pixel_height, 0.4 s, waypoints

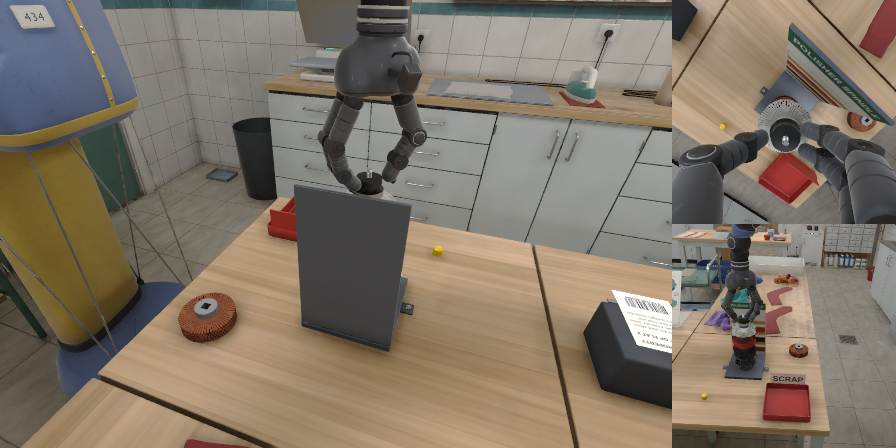R 53 209 465, -1 100 0, -96 -1 -29, 39, tips 0 -31 176, 15 30 178, -15 30 177. Camera 460, 1 54 84, 100 -1 0

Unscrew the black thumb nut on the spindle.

R370172250500591500501t500500500i500501500m500501500
